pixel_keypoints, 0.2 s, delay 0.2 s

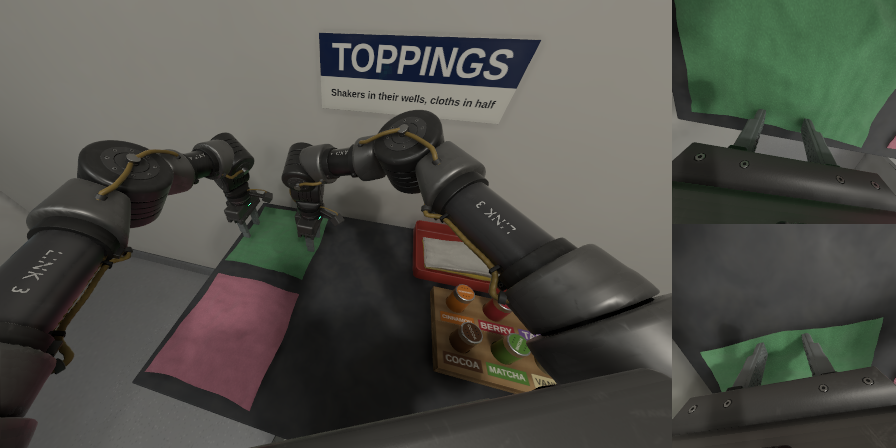R -70 54 710, 0 70 72, -25 69 -68, 50. L -283 12 750, 0 70 72, -25 69 -67, 51. Base. Head -9 46. Camera 568, 0 -70 -72

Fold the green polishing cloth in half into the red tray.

R474483500481513500474537500 L404463502410516502420493502 B500500500
